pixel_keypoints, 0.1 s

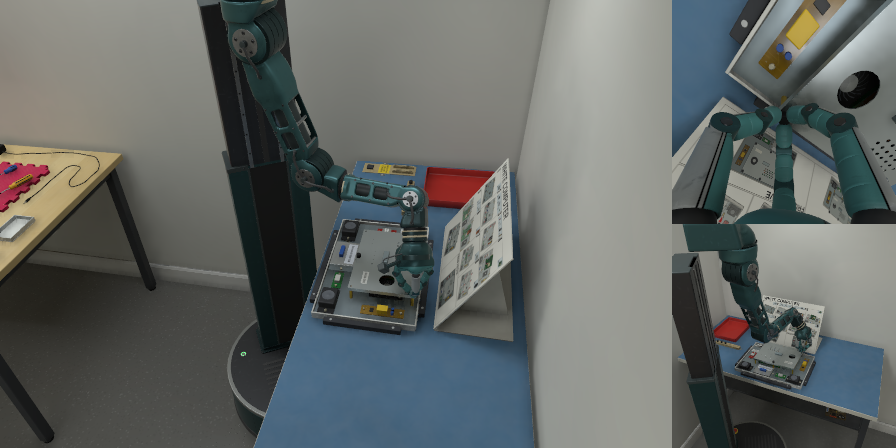R 196 167 1354, 5 78 62, 1 -62 78, 8, tips 0 -12 151, 11 6 151, -11 6 150. Base. Camera 1043, -5 -79 -62

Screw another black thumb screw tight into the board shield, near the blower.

R578543501574599504578592497t500510495i487492492m510494495 B500500500
